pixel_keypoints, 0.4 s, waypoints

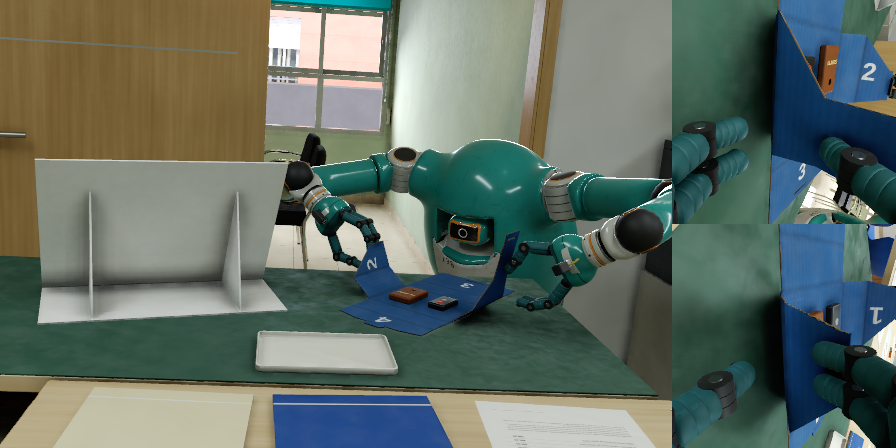R 59 63 1539, 61 71 -35, 51 -70 -51, 36, tips 0 -27 145, 12 26 147, -12 26 147. L 331 108 1332, -68 42 61, -41 -90 16, 45, tips 0 31 146, 12 -30 147, -12 -30 147. Base. Camera 447, 6 -97 -21

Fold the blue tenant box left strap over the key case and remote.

R505482487533559487549528485t500500500i500500500m500500500 L713539522649551521666603520t500500500i500500500m500501501 B500500500
